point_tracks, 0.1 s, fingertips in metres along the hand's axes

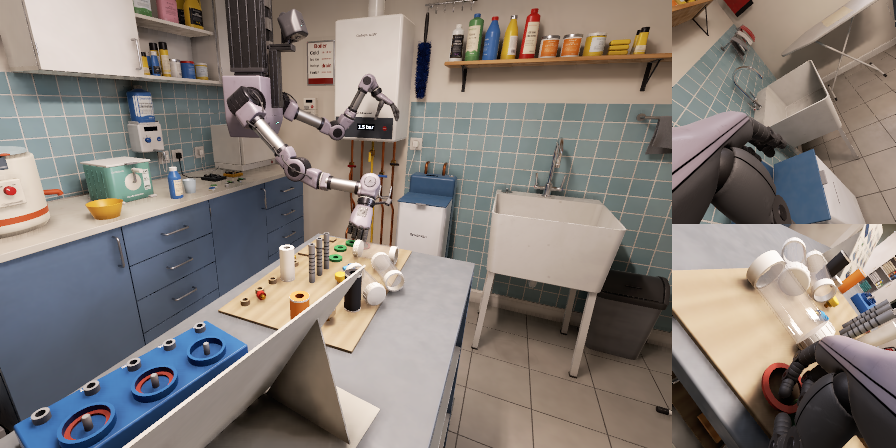R 92 72 1268, -15 89 42, -21 39 -90, 6, tips 15 31 108, 22 62 110, 5 44 74, -11 40 66, -27 38 59. L 281 -590 1920, -1 94 33, -98 -7 16, 96, tips 15 12 123, 26 -105 124, 5 -106 125, -16 -106 122, -40 -102 103. Base. Camera 496, 1 -94 -33
0: (366.1, 213.2, 1.217)
1: (360.4, 241.0, 1.279)
2: (359.4, 244.1, 1.256)
3 thumb: (0.015, 0.031, 0.108)
4 index: (0.022, 0.062, 0.110)
5 middle: (0.005, 0.044, 0.074)
6 ring: (-0.011, 0.040, 0.066)
7 little: (-0.027, 0.038, 0.059)
10: (386.4, 94.8, 1.880)
11: (374.7, 117.5, 1.929)
12: (395.5, 117.9, 1.911)
13 thumb: (0.015, 0.012, 0.123)
14 index: (0.026, -0.105, 0.124)
15 middle: (0.005, -0.106, 0.125)
16 ring: (-0.016, -0.106, 0.122)
17 little: (-0.040, -0.102, 0.103)
base: (0.000, 0.000, 0.000)

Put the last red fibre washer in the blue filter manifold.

0: (366.0, 213.3, 1.217)
1: (360.4, 241.1, 1.280)
2: (359.4, 244.2, 1.256)
3 thumb: (0.015, 0.032, 0.108)
4 index: (0.022, 0.061, 0.110)
5 middle: (0.005, 0.043, 0.074)
6 ring: (-0.012, 0.040, 0.066)
